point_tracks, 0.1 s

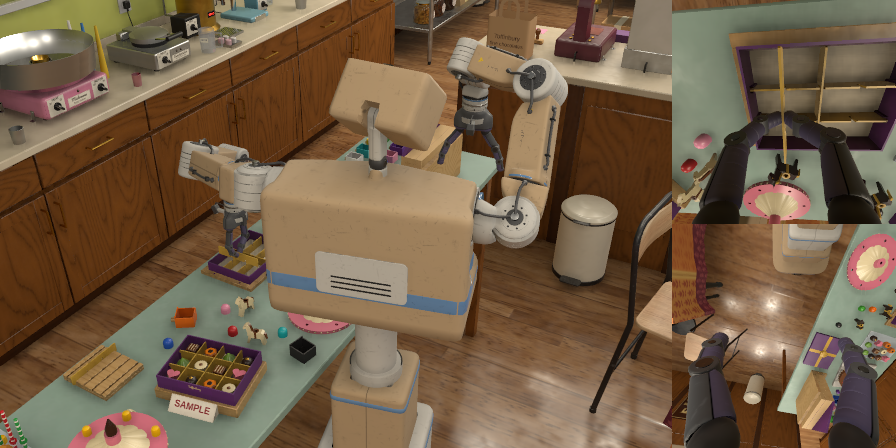R 334 -153 1824, 3 85 53, -95 -14 27, 126, tips 0 -74 146, 0 74 147. L -292 83 2180, 0 87 49, 52 -42 74, 0, tips 0 6 146, 0 -8 146. Base. Camera 1298, -3 -84 -54
0: (472.6, 117.0, 1.760)
1: (498.8, 164.9, 1.804)
2: (440.0, 158.2, 1.843)
3: (0.000, -0.074, 0.146)
4: (0.000, 0.074, 0.147)
10: (234.3, 215.6, 2.121)
11: (239.1, 249.4, 2.187)
12: (234.9, 252.4, 2.172)
13: (0.000, 0.006, 0.146)
14: (0.000, -0.008, 0.146)
base: (0.000, 0.000, 0.000)

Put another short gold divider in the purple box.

0: (472.6, 117.0, 1.759)
1: (498.8, 164.9, 1.804)
2: (439.9, 158.1, 1.843)
10: (234.7, 220.3, 2.129)
11: (239.4, 253.8, 2.196)
12: (235.3, 256.9, 2.181)
13: (0.000, -0.004, 0.141)
14: (0.000, 0.007, 0.139)
